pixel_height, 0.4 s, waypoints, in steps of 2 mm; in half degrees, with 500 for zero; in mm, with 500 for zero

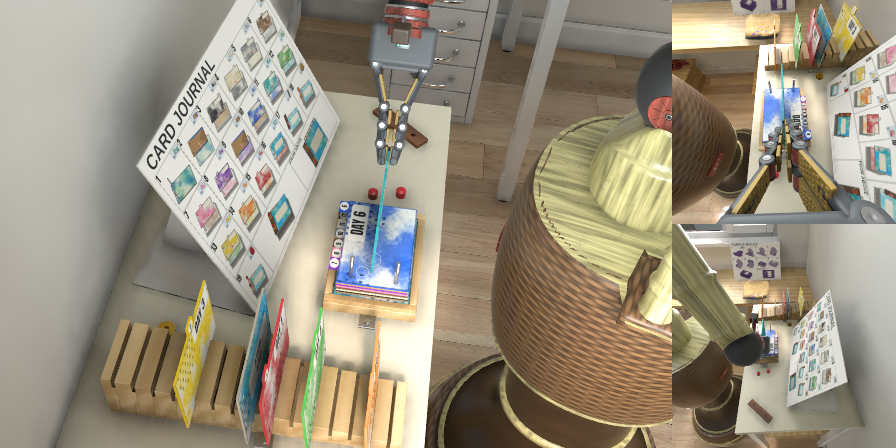R 118 926 907, -9 77 -63, -99 0 14, 2. Camera 1876, 3 77 64, 100 -5 0

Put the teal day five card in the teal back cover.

R388152474501500500512
